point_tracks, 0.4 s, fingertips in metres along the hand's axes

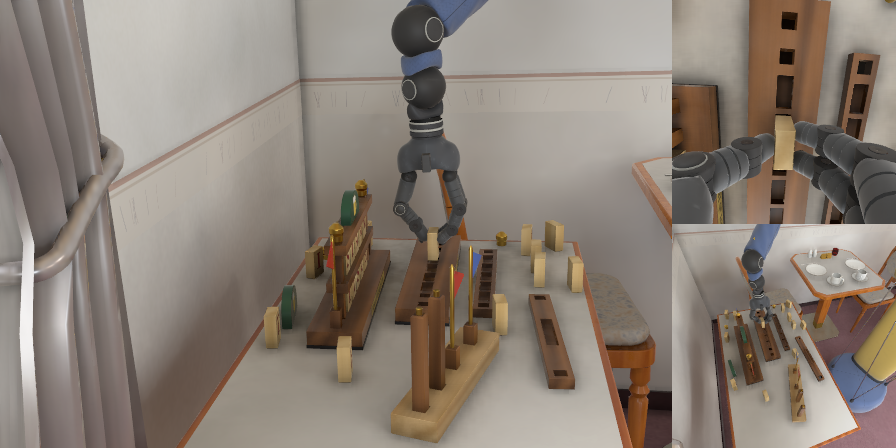R 178 13 1494, 10 96 28, 98 -4 -21, 13, tips 0 -18 176, 15 17 178, -15 17 178. Base. Camera 541, -5 -95 -29
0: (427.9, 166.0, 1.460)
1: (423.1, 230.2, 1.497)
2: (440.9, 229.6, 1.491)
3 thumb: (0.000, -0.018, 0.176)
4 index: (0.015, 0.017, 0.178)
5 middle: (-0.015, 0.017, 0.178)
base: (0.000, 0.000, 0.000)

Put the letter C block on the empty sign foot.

0: (427.9, 171.9, 1.463)
1: (426.5, 235.7, 1.499)
2: (437.5, 235.4, 1.495)
3 thumb: (0.000, -0.004, 0.170)
4 index: (0.015, 0.006, 0.173)
5 middle: (-0.015, 0.006, 0.174)
